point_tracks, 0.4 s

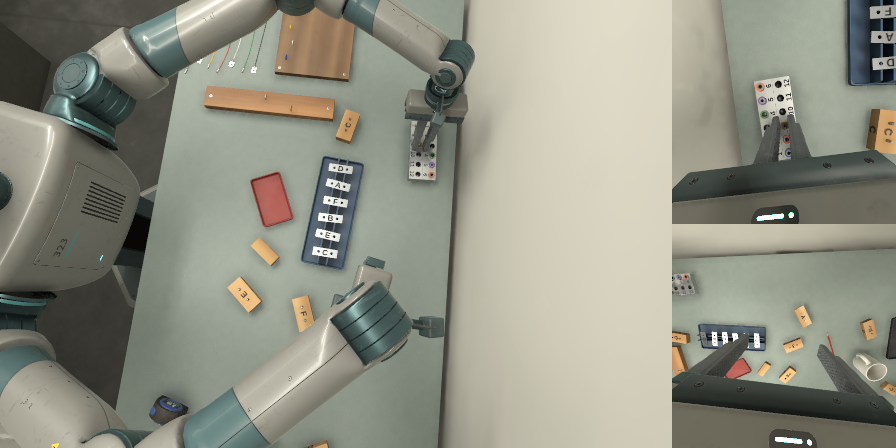R 35 148 680, -1 16 99, -29 94 -16, 128. L 214 -201 990, -4 41 91, -100 -9 0, 15. Base. Camera 1779, 1 -16 -99
0: (360.3, 312.1, 0.562)
1: (366.7, 267.0, 0.692)
2: (342.8, 350.0, 0.668)
10: (432.0, 112.1, 0.881)
11: (412.6, 143.3, 0.990)
12: (426.3, 144.5, 0.990)
base: (0.000, 0.000, 0.000)

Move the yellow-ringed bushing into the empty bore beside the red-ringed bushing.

0: (360.1, 312.0, 0.562)
1: (366.7, 266.8, 0.692)
2: (342.7, 349.9, 0.668)
10: (431.7, 112.0, 0.881)
11: (409.7, 143.0, 0.991)
12: (429.3, 144.6, 0.990)
